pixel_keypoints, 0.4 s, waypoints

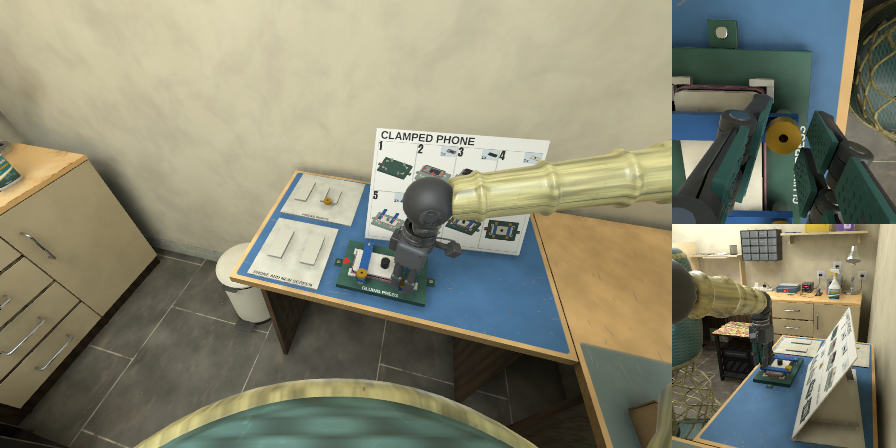R 158 125 650, 0 70 71, -50 62 -61, 29. Base. Head 0 46. Camera 621, 0 -70 -72

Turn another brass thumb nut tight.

R578530499574578483560583517 B500500500
